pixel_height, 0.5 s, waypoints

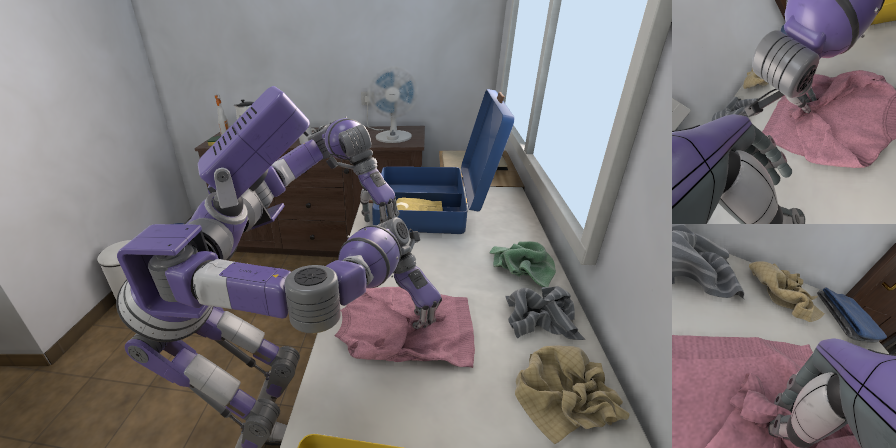R 161 669 695, -1 100 1, 58 1 -82, 0, tips 15 37 125, 22 49 125, 5 49 126, -12 47 122. L 66 517 916, -10 99 10, -67 -14 73, 34, tips 15 -22 124, 21 -71 125, 4 -72 125, -12 -72 122. Base. Camera 690, -4 49 87, 100 7 0

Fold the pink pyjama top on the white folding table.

R421312052499495499500t505538480i496477488m500488493r500500500 L373221172500500500501t500500500i500500501m500499500r500500500
